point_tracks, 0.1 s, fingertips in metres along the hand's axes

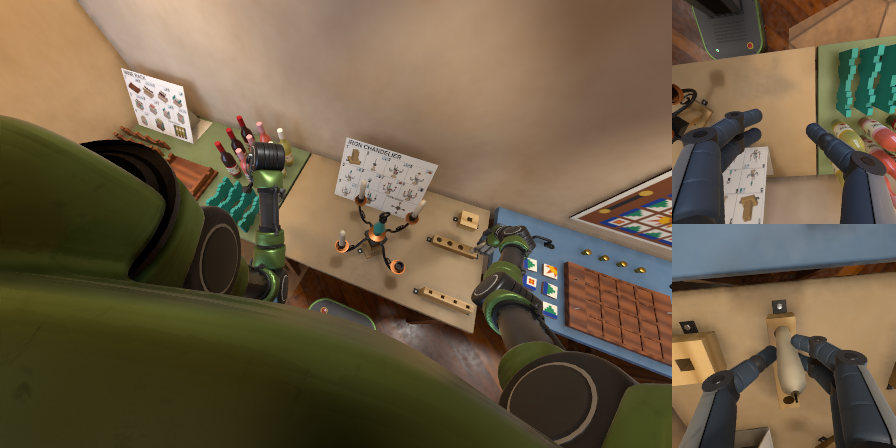R 627 99 978, -4 46 88, -37 81 -44, 13, tips 0 -15 145, 12 16 146, -12 15 147. L -229 -109 801, 3 44 90, -83 -49 27, 48, tips 0 33 146, 12 -32 147, -12 -32 146. Base. Camera 1828, 0 -42 -91
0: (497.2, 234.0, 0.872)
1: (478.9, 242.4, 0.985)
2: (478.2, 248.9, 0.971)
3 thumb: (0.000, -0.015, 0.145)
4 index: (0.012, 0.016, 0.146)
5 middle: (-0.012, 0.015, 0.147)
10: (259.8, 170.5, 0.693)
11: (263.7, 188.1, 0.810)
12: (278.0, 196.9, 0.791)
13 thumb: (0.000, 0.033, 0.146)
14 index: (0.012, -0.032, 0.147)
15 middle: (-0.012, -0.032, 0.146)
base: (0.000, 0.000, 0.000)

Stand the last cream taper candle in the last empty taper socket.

0: (497.3, 234.0, 0.871)
1: (478.9, 243.6, 0.982)
2: (478.4, 247.5, 0.973)
3 thumb: (0.000, -0.001, 0.140)
4 index: (0.012, 0.007, 0.144)
5 middle: (-0.012, 0.004, 0.143)
10: (259.6, 170.6, 0.693)
11: (263.6, 188.1, 0.810)
12: (278.0, 196.9, 0.791)
13 thumb: (0.000, 0.033, 0.145)
15 middle: (-0.012, -0.033, 0.146)
